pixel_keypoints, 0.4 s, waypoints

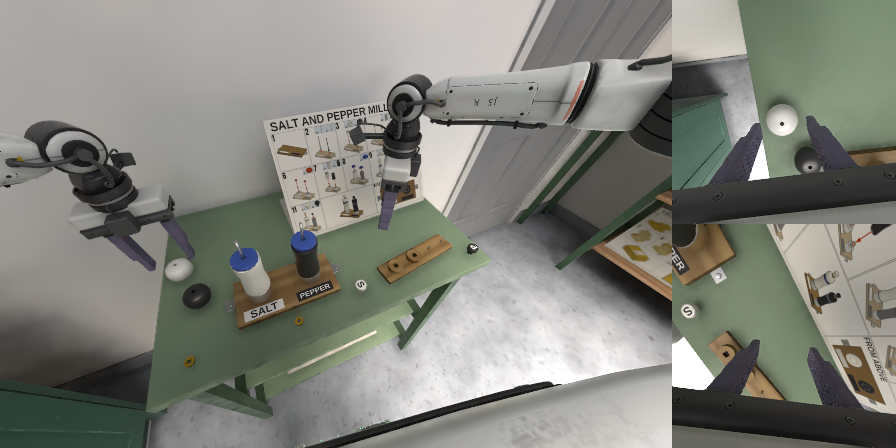R 122 -27 556, 0 69 72, 23 -70 67, 72. L -365 74 494, 0 69 72, 91 -30 28, 67. Base. Camera 469, 0 -69 -72

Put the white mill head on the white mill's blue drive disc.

R557420500 L312516574363556560322576562 B500500500
